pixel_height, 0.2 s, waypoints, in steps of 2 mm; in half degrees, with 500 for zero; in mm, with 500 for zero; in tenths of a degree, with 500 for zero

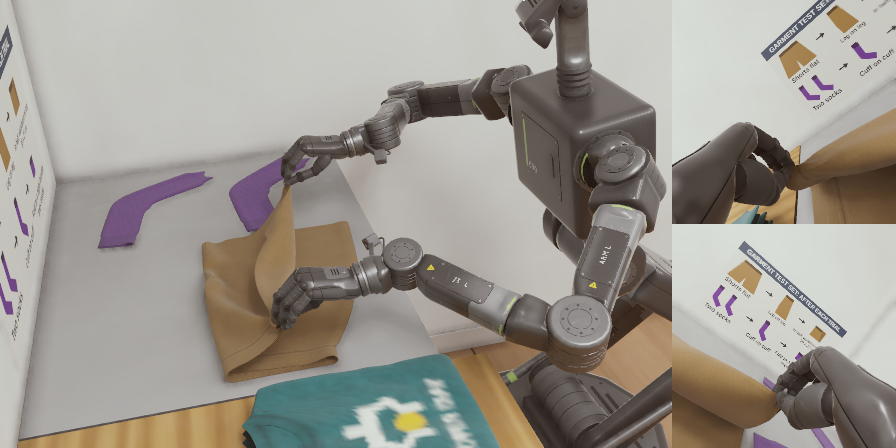R -136 810 1592, -65 75 -15, -73 -66 -17, 0, tips 16 50 120, 23 58 126, 4 54 124, -13 51 122, -28 53 109. L -129 845 1152, -65 75 -14, 73 66 16, 0, tips 14 -50 120, 22 -59 126, 5 -58 125, -12 -52 122, -27 -54 109. Base. Camera 1746, -3 50 87, 100 5 0

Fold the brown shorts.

R299186460499500505500t506531479i496474487m501490495r500500500l500500500 L291319446500500501501t507471480i497526488m500513495r500500500l500499500 B500500500
